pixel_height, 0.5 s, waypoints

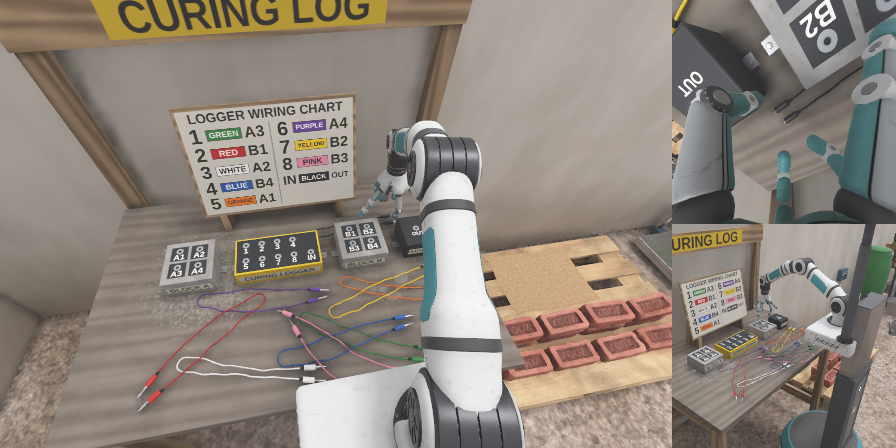R 185 788 750, 1 100 -1, -19 1 98, 68, tips 0 -51 146, 113 -37 129, 22 30 140, -22 31 140, -113 -37 129. Base. Camera 896, 0 76 64, 100 0 0

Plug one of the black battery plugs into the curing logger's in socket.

R381199099502508501468t500521486i500500500m491488493r509488493l500500500 B500500500
